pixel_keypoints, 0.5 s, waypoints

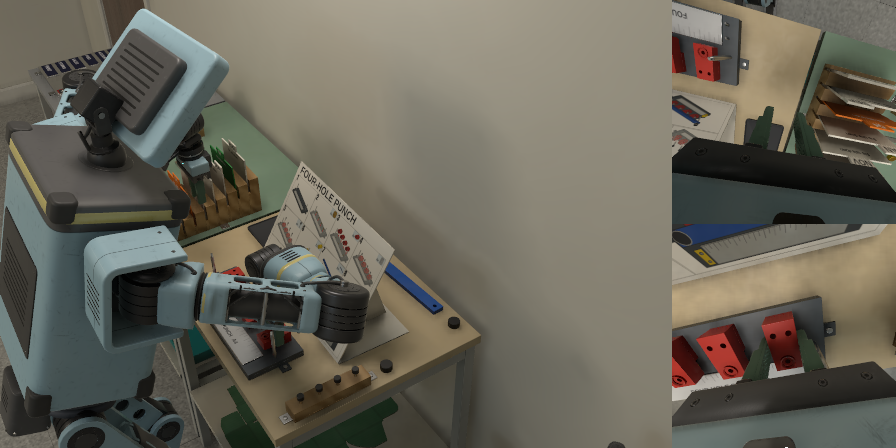R -140 252 1739, 3 80 60, 52 49 -69, 36. L -351 -73 1953, 5 80 60, -52 -49 70, 30. Base. Camera 1280, -4 -80 -60

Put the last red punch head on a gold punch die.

R433605500431650503446677497 L355396500359449500367463500 B500500500
